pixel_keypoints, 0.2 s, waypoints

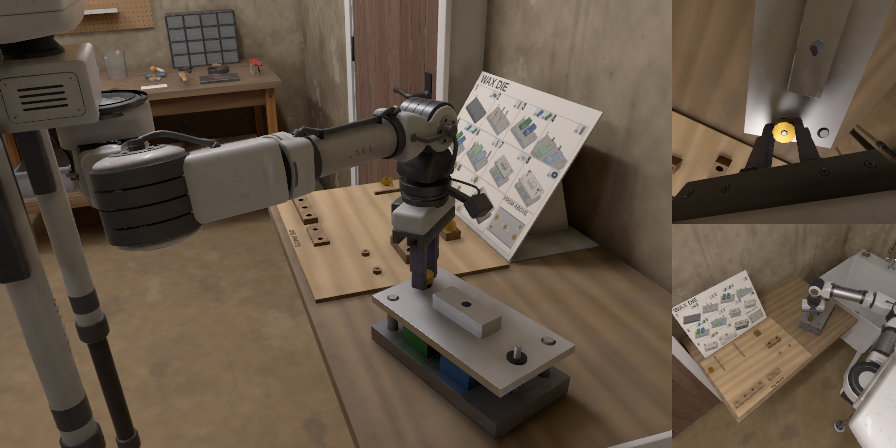R 129 74 806, 6 90 43, -53 39 -75, 27. Base. Camera 519, -5 -90 -43

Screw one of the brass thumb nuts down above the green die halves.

R585461499590572482578577516 B500500500
